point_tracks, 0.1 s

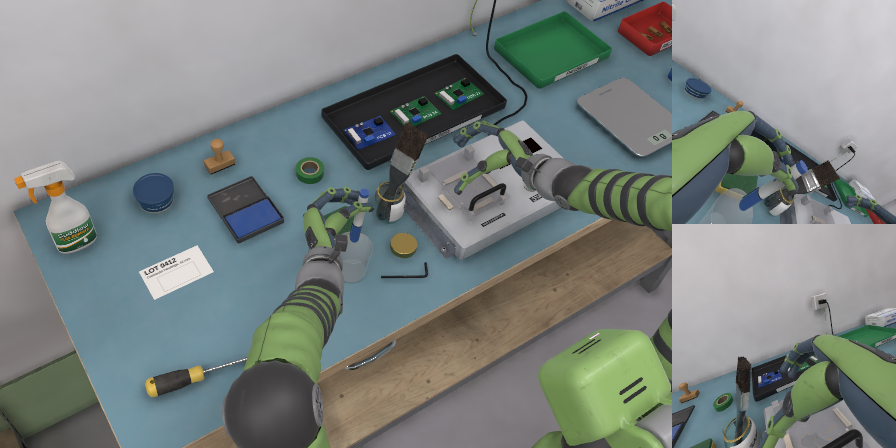R 242 -115 1459, -74 22 64, 9 -90 42, 92, tips 15 -13 142, 23 95 143, 6 94 144. L 43 -34 1345, 65 -38 66, 73 56 -40, 13, tips 15 -28 147, 24 -56 144, 7 -56 143. Camera 1248, 3 -61 -79
0: (515.5, 146.0, 1.382)
1: (459.4, 189.1, 1.436)
2: (460.9, 138.7, 1.482)
3: (0.015, -0.013, 0.142)
4: (0.023, 0.095, 0.143)
5: (0.006, 0.094, 0.144)
10: (314.1, 229.5, 1.266)
11: (366.1, 208.9, 1.339)
12: (352.4, 198.6, 1.352)
13: (0.015, -0.028, 0.147)
14: (0.024, -0.056, 0.144)
15: (0.007, -0.056, 0.143)

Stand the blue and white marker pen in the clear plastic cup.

0: (515.3, 146.0, 1.383)
1: (459.2, 189.0, 1.436)
2: (460.7, 138.6, 1.482)
10: (315.6, 242.8, 1.297)
11: (363.4, 221.8, 1.374)
12: (355.3, 215.4, 1.382)
13: (0.017, -0.042, 0.146)
14: (0.022, -0.046, 0.140)
15: (0.006, -0.052, 0.141)
